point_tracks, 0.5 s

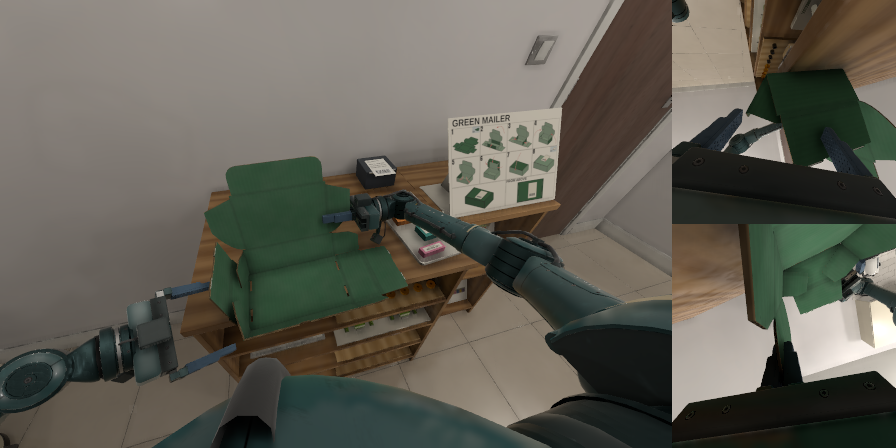R -24 -16 595, -97 16 -20, 25 52 -82, 3. L -213 168 429, 72 -9 68, -43 -83 35, 110. Base. Head -15 42. Camera 498, 0 -74 -67
0: (370.3, 209.4, 0.619)
1: (324.7, 214.3, 0.605)
2: (326.6, 218.8, 0.586)
10: (130.8, 344.5, 0.347)
11: (208.8, 282.5, 0.452)
12: (227.4, 351.9, 0.407)
base: (0.000, 0.000, 0.000)
head: (-0.261, 0.734)

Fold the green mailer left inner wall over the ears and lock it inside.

0: (372.2, 210.3, 0.608)
1: (325.9, 215.6, 0.593)
2: (327.8, 220.8, 0.579)
10: (159.6, 326.7, 0.376)
11: (221.6, 265.7, 0.474)
12: (246.8, 327.3, 0.446)
